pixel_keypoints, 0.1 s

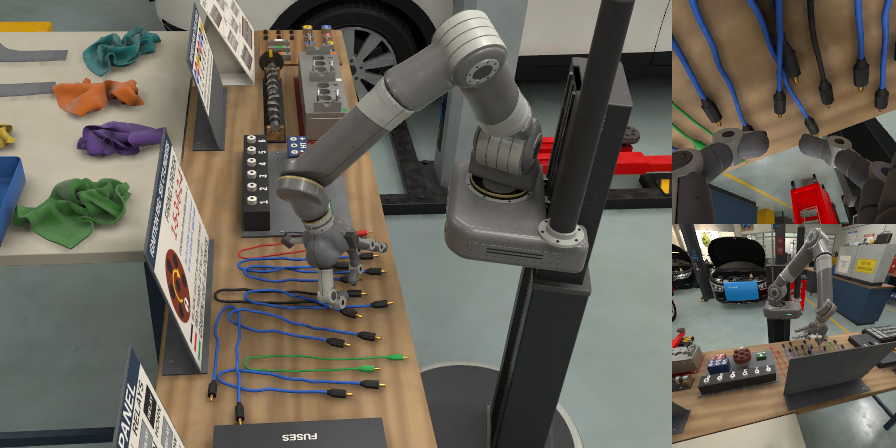R 27 137 1668, 33 77 54, 40 -64 66, 28, tips 0 -27 158, 30 124 158, 0 25 160, -30 124 158. Base. Camera 1171, 3 -80 -60

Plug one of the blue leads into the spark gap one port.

R486540513507618507516595506t500500500i500501499m500500500r500501499 B500500500
